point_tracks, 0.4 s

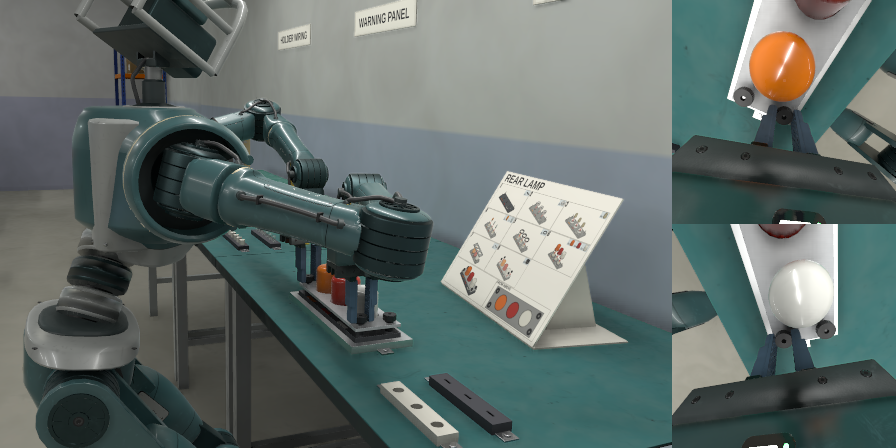R 42 153 1130, -2 98 19, 93 -5 37, 21. L -57 105 1371, -2 98 19, -81 9 -57, 21. Base. Camera 419, 2 -98 -19
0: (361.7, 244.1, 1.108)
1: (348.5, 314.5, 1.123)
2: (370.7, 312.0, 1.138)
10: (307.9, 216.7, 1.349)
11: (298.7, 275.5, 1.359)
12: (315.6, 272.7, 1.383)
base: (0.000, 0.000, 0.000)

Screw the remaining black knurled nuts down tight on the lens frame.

0: (361.3, 246.2, 1.109)
1: (343.9, 317.0, 1.121)
2: (374.3, 313.5, 1.143)
10: (307.9, 218.1, 1.349)
11: (295.5, 277.4, 1.355)
12: (318.6, 273.6, 1.388)
